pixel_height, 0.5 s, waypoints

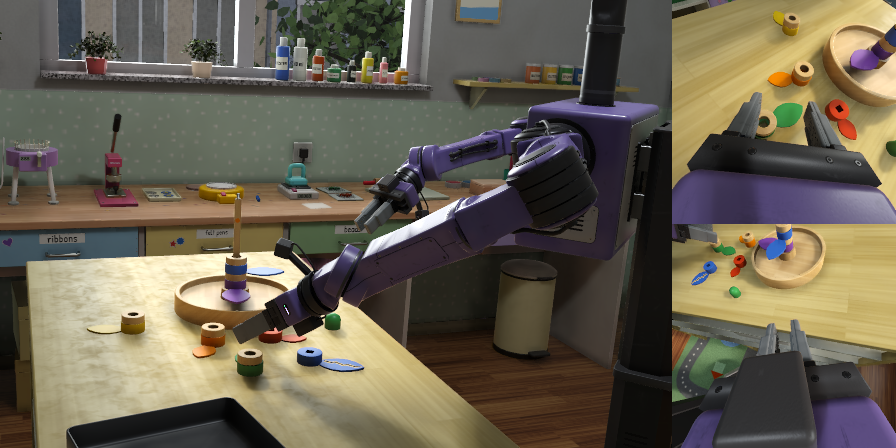R 87 402 1723, -62 57 -53, -65 0 76, 20. L -103 477 1275, -71 58 40, 49 0 87, 60. Camera 543, 1 23 97, 100 -6 0

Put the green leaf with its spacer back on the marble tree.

R365223141 L254337058500500500500
